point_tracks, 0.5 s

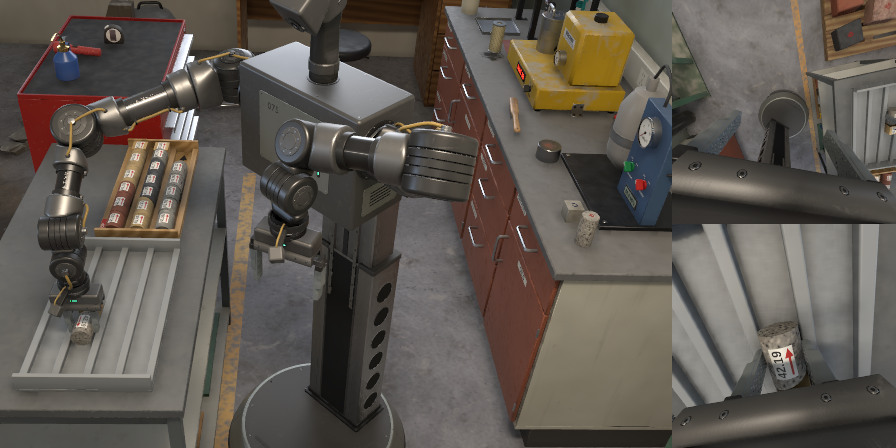R -600 243 1721, -5 79 61, -100 -2 -6, 47. L -88 105 1313, -5 79 61, -92 -28 28, 110. Base. Camera 2128, 5 -79 -61
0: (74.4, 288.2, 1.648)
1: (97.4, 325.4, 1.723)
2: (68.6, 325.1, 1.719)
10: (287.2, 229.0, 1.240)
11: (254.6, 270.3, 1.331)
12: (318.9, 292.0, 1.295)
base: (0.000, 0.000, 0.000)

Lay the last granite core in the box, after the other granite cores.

0: (70.1, 264.7, 1.609)
1: (89.5, 304.0, 1.684)
2: (67.9, 303.6, 1.681)
10: (287.1, 229.0, 1.240)
11: (254.6, 270.2, 1.332)
12: (318.8, 291.9, 1.295)
